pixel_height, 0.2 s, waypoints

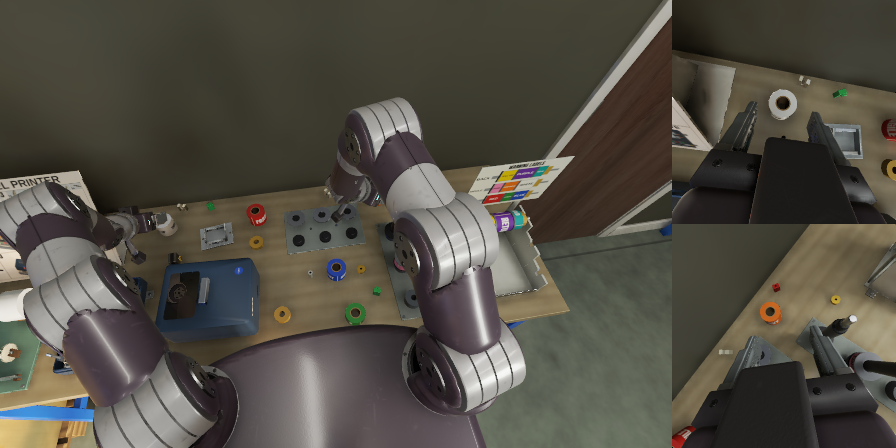R 106 724 562, 40 76 52, 81 -2 -59, 69. L -539 785 510, -11 75 65, 99 0 16, 71. Base. Camera 906, 0 85 53, 100 0 0

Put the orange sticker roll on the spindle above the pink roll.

R372185152501499500500 L148218121 B500500500
